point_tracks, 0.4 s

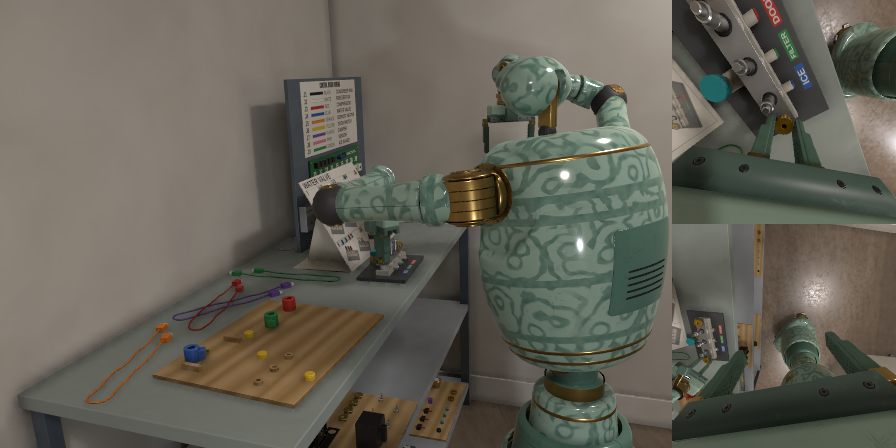R 488 -216 1654, 6 97 23, 100 -5 -6, 110. L 130 90 1614, 7 97 24, 45 18 -88, 25. Base. Camera 537, -6 -97 -23
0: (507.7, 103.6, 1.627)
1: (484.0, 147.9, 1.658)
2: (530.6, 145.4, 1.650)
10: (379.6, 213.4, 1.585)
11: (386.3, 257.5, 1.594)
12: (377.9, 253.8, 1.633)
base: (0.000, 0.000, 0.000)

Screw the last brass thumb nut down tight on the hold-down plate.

0: (507.6, 103.6, 1.626)
1: (483.9, 147.9, 1.658)
2: (530.5, 145.4, 1.650)
10: (379.5, 213.5, 1.585)
11: (389.9, 257.4, 1.593)
12: (373.4, 253.9, 1.634)
